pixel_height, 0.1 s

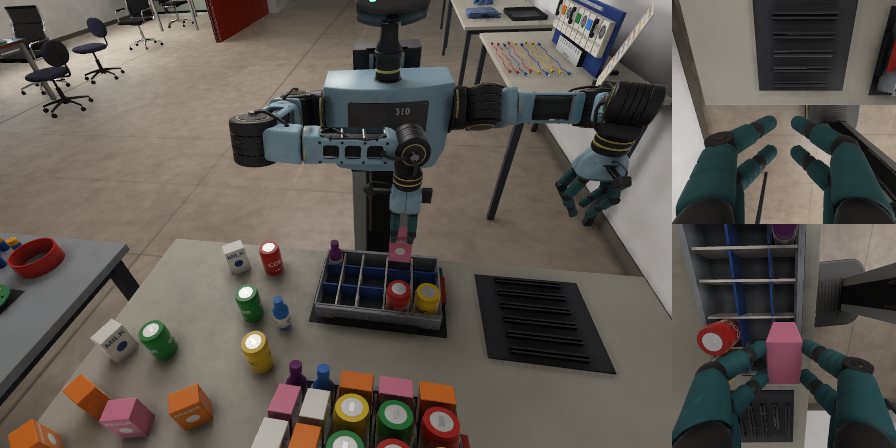R 121 541 585, -1 100 0, 17 0 98, 30, tips 19 -23 130, 19 24 131, -19 23 131, -19 -23 130. L 486 473 566, 0 100 0, -98 0 18, 14, tips 18 15 131, 19 -15 131, -19 -16 131, -19 15 131. Base. Camera 703, -4 66 75, 100 6 0

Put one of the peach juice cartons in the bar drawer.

R402232157500500499485t500522492i500465483m500467484r500533484 L578205230500500500501i500500500m500500500r500500500 B500500500
